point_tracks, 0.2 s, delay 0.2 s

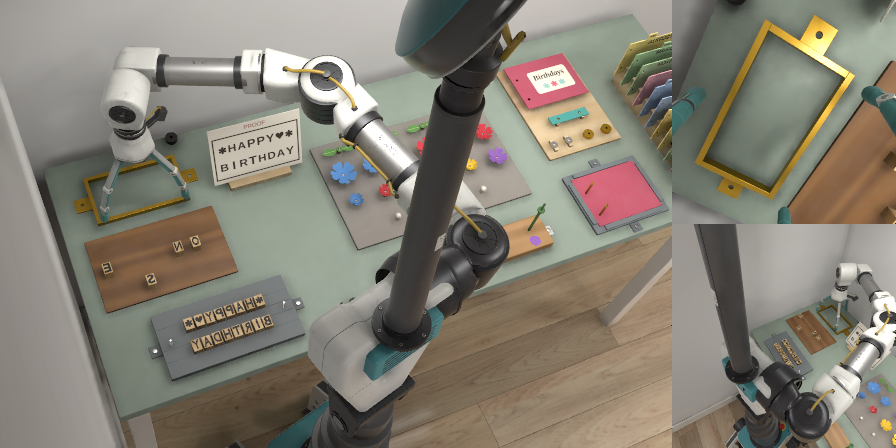R -406 -76 1770, -12 50 86, 39 82 -42, 175, tips 0 -97 200, 84 48 200, -83 48 200. Base. Camera 1572, 11 -50 -86
0: (132.7, 152.9, 1.667)
1: (124.1, 149.1, 1.812)
2: (151.8, 225.0, 1.729)
3: (0.000, -0.097, 0.200)
4: (0.084, 0.048, 0.200)
5: (-0.083, 0.048, 0.200)
base: (0.000, 0.000, 0.000)

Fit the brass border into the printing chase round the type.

0: (133.6, 162.3, 1.692)
1: (125.3, 157.8, 1.836)
2: (152.3, 233.1, 1.754)
